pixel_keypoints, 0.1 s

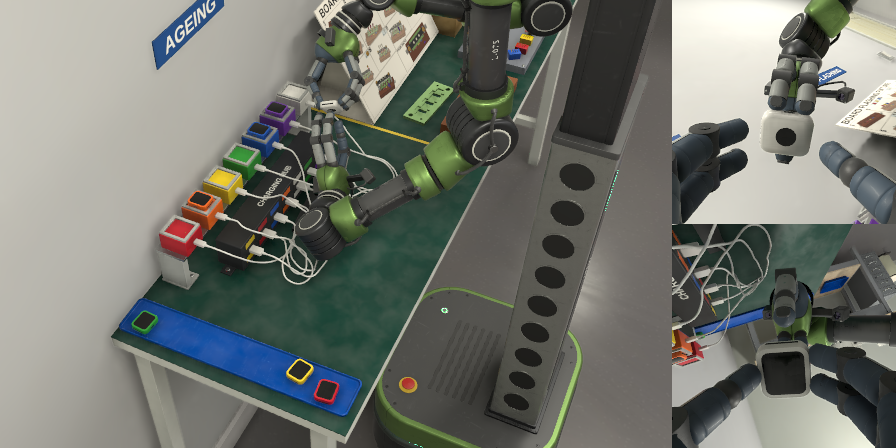R -7 -240 1676, -8 97 -23, 92 -1 -39, 32, tips 0 -25 146, 12 25 147, -12 25 146. L -8 -193 1665, -4 -99 15, 40 13 91, 49, tips 0 34 145, 12 -33 147, -12 -33 146. Base. Camera 1292, 0 -69 -72

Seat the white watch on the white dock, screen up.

R499221503486308503504306505t500506499i500495499m500497499 L499448477498372490486353494t500499500i500502500m500502500 B500500500
